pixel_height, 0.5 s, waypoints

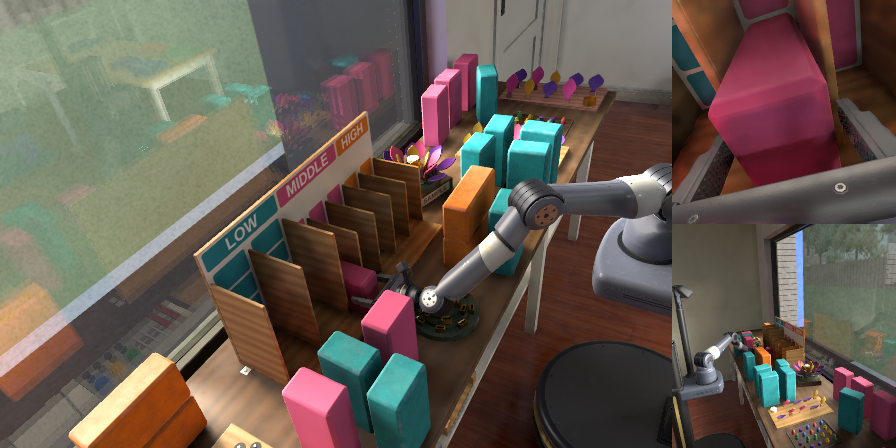R -76 1011 1029, -81 21 54, 55 -1 83, 89. Base. Camera 1094, -9 60 80, 99 16 0

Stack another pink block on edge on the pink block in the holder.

R382282133500493496500 B500500500
